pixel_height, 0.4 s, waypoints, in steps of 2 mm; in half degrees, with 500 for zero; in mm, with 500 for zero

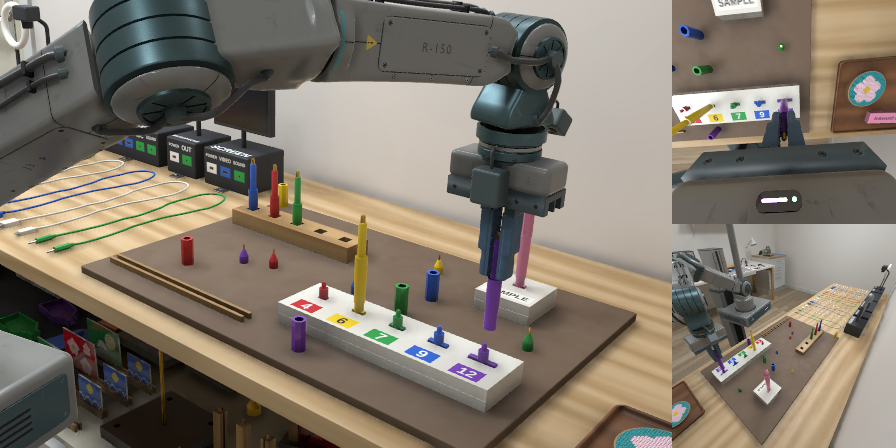R 181 329 780, 0 100 0, 77 0 -64, 9. Camera 1281, 1 35 94, 100 -3 0

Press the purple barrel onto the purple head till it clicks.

R492271473500500500491
